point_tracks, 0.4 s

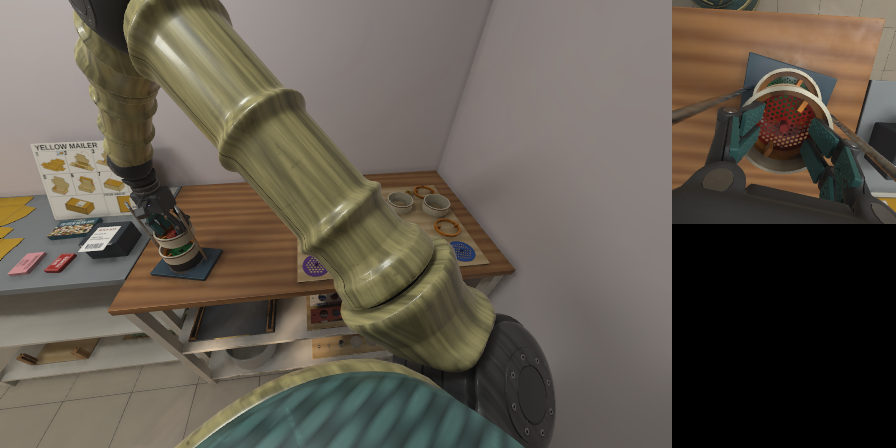R -508 15 757, 0 73 68, -99 -9 9, 67. Base. Head -44 43. Camera 677, 0 -73 -68
0: (152.5, 197.0, 0.675)
1: (185.2, 229.1, 0.753)
2: (159.3, 226.5, 0.761)
base: (0.000, 0.000, 0.000)
head: (-0.767, 0.751)

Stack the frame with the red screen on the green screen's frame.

0: (151.4, 197.8, 0.672)
1: (184.5, 230.1, 0.749)
2: (158.0, 227.5, 0.758)
